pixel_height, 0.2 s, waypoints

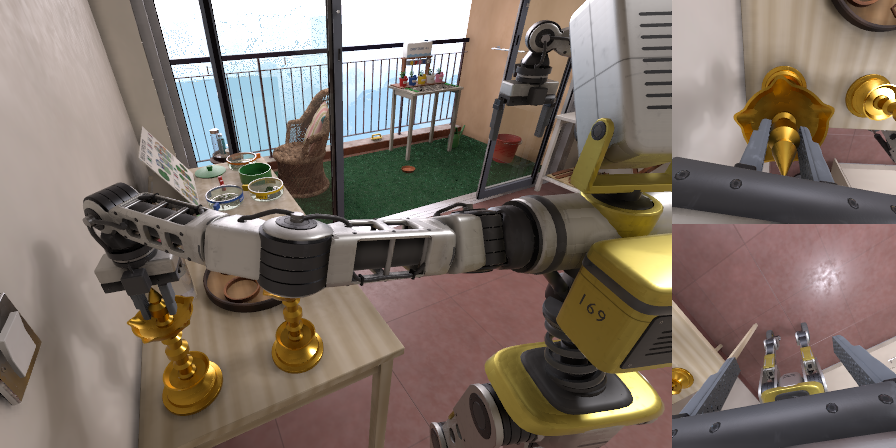R 440 272 819, 0 100 0, 99 0 13, 110. L -327 446 423, 0 100 0, 97 0 25, 31. Base. Camera 689, -1 54 84, 100 2 0

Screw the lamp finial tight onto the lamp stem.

R515132417 L160309240500512500469 B500500500
